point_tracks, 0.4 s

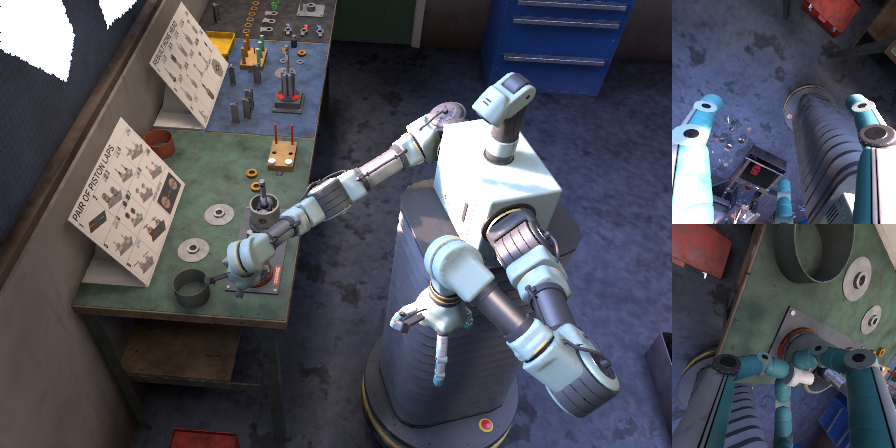R -246 149 1615, -17 31 93, 17 -93 34, 12, tips 0 -3 129, 18 8 131, -17 8 131. L 187 224 1167, -2 68 73, -87 -38 33, 142, tips 0 82 147, 71 -41 147, -71 -41 147. Base. Camera 1390, 2 -68 -73
0: (243.8, 268.0, 1.502)
1: (241.1, 284.8, 1.609)
2: (243.7, 273.3, 1.620)
3: (0.000, -0.003, 0.129)
4: (0.018, 0.008, 0.131)
5: (-0.017, 0.008, 0.131)
10: (442.0, 303.3, 1.079)
11: (394.7, 321.6, 1.194)
12: (472.5, 358.7, 1.141)
13: (0.000, 0.082, 0.147)
14: (0.071, -0.041, 0.147)
15: (-0.071, -0.041, 0.147)
base: (0.000, 0.000, 0.000)

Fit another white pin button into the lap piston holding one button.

0: (247.6, 278.2, 1.545)
1: (245.0, 292.0, 1.653)
2: (246.6, 284.9, 1.660)
3: (0.000, -0.001, 0.128)
4: (0.008, 0.006, 0.125)
5: (-0.008, 0.006, 0.126)
10: (442.0, 303.3, 1.079)
11: (394.8, 321.6, 1.194)
12: (472.5, 358.7, 1.141)
